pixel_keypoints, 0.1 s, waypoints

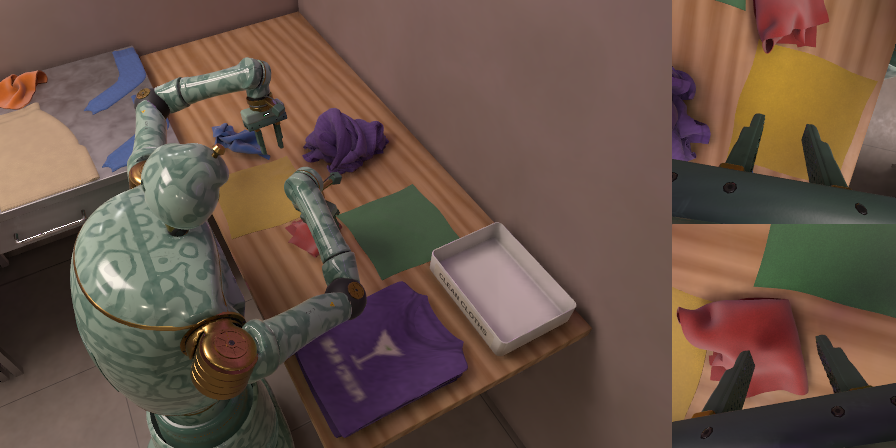R -31 -2 1454, 21 42 88, 82 41 -39, 65. L -178 -215 1499, 15 80 58, -88 38 -29, 40. Base. Camera 1984, -3 -64 -77

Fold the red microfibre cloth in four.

R478477514477496512501515513 L425324500 B500500500
